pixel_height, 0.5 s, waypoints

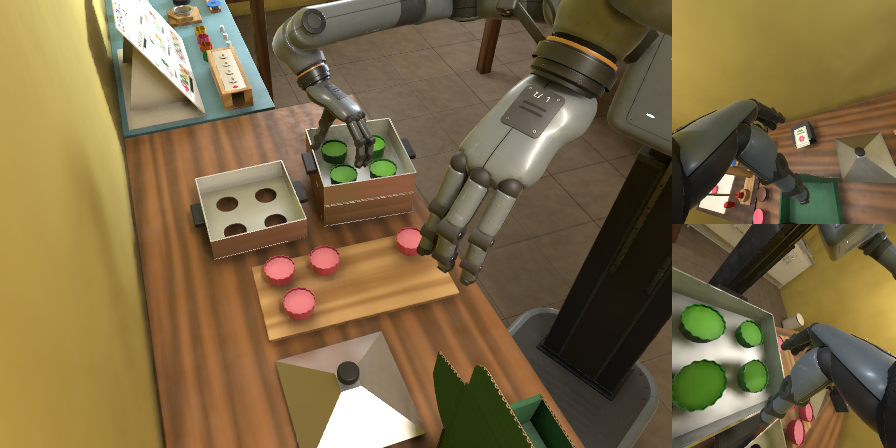R 10 687 857, -8 95 -30, 88 -8 -46, 96, tips 17 -11 123, 28 99 126, 6 104 125, -17 101 121. L 132 368 362, 0 100 0, 72 0 70, 96, tips 17 13 122, 29 -106 123, 6 -107 125, -18 -107 121. Base. Camera 840, 0 72 69, 100 0 0

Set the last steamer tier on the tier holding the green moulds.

R307175134522531500467t500513501i498480499m500476500r502478500 L476216471500500500500 B500500500
